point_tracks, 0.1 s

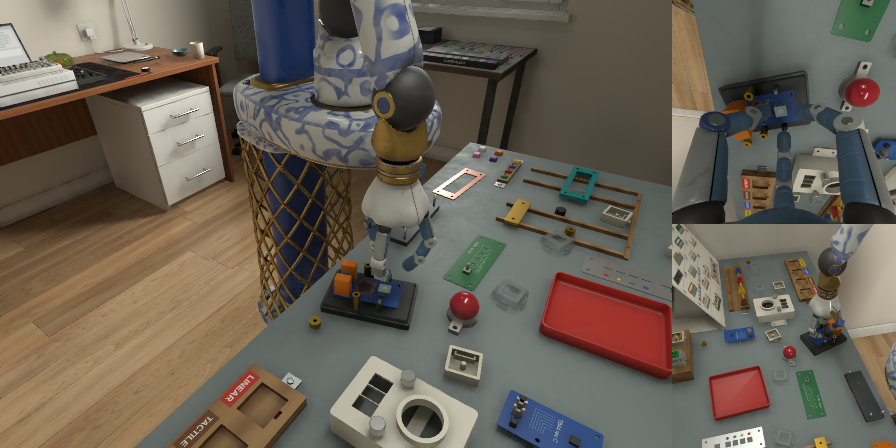R 84 59 632, 2 83 56, 53 47 -70, 34, tips 0 -26 146, 21 12 145, -21 12 146. Base. Camera 480, -2 -83 -56
0: (395.3, 193.7, 0.564)
1: (379.5, 253.1, 0.651)
2: (402.0, 272.2, 0.613)
3: (0.000, -0.026, 0.146)
4: (0.021, 0.012, 0.145)
5: (-0.021, 0.012, 0.146)
base: (0.000, 0.000, 0.000)

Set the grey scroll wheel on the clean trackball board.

0: (370.6, 190.5, 0.575)
1: (364.8, 246.8, 0.667)
2: (371.5, 270.8, 0.619)
3: (0.000, -0.028, 0.146)
4: (0.023, 0.014, 0.146)
5: (-0.024, 0.014, 0.146)
